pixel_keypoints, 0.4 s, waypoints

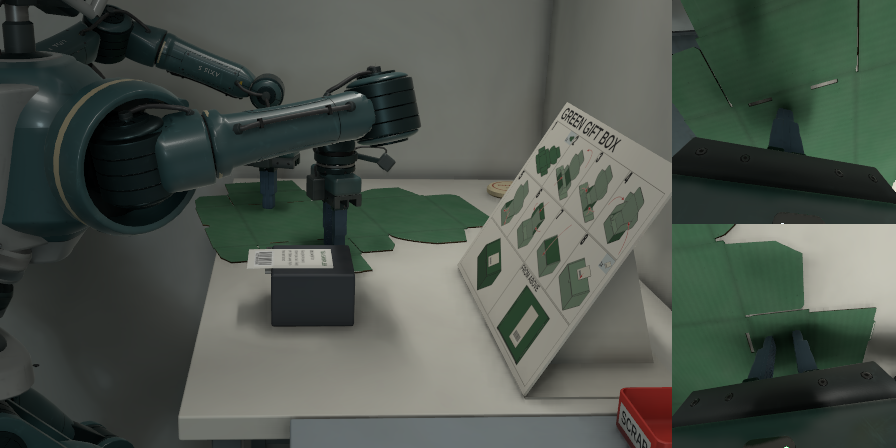R -3 28 1463, -2 95 30, 38 29 -88, 25. L -127 -43 1677, -1 95 32, 97 8 -22, 0. Base. Camera 487, 2 -95 -30

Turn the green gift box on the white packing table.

R526428498516528495530538501 L425388476430482478420482475 B500500500
